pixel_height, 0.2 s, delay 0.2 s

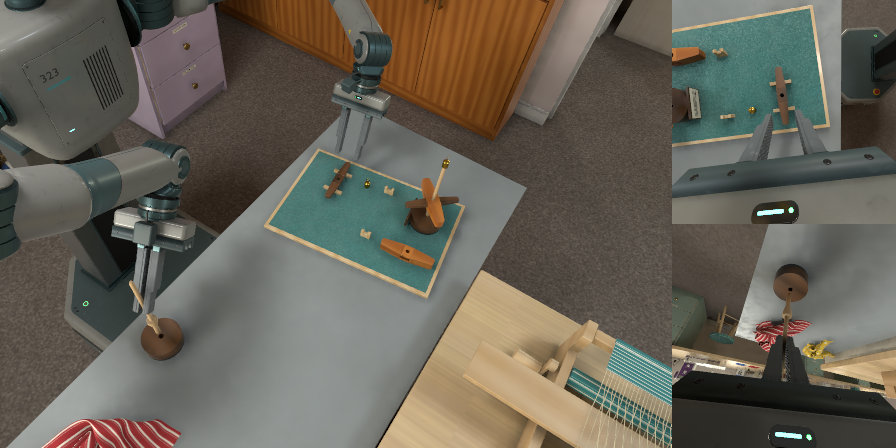R -298 831 395, -16 71 -69, 98 1 -22, 6. L 83 920 876, -15 94 -31, -90 0 43, 41. Base. Camera 998, 5 82 58, 100 -6 0

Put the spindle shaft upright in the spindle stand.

R145308153499500499494 L347150078 B500500500
